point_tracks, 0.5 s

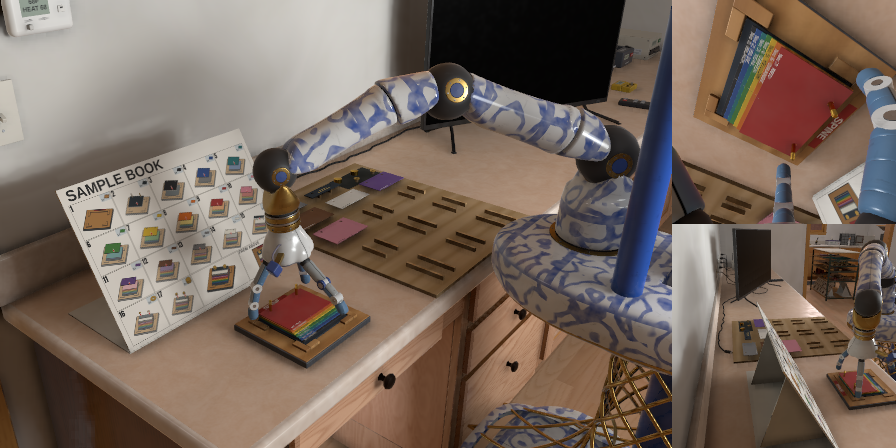R -73 137 1238, 11 90 43, -76 -20 61, 142, tips 0 -112 126, 69 39 147, -69 40 147. Base. Camera 1492, 1 -89 -45
0: (285.4, 239.7, 1.186)
1: (328.8, 311.1, 1.188)
2: (263.3, 287.1, 1.287)
3: (0.000, -0.112, 0.126)
4: (0.069, 0.039, 0.147)
5: (-0.069, 0.040, 0.147)
base: (0.000, 0.000, 0.000)

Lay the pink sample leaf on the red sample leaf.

0: (296.3, 224.6, 1.166)
1: (333.2, 300.5, 1.175)
2: (265.0, 270.0, 1.266)
3: (0.000, -0.112, 0.127)
4: (0.070, 0.039, 0.147)
5: (-0.070, 0.040, 0.147)
